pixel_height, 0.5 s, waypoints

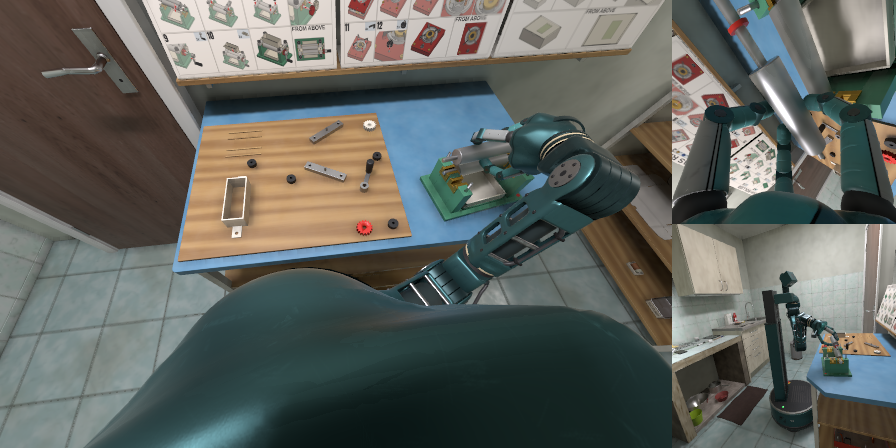R 315 375 390, -21 67 71, -74 37 -56, 34, tips 0 -21 150, 30 17 153, -18 10 149. Base. Camera 534, 0 88 47, 100 0 0

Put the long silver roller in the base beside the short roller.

R501160128504500501485t500507497i478487491m510495495 B500500500
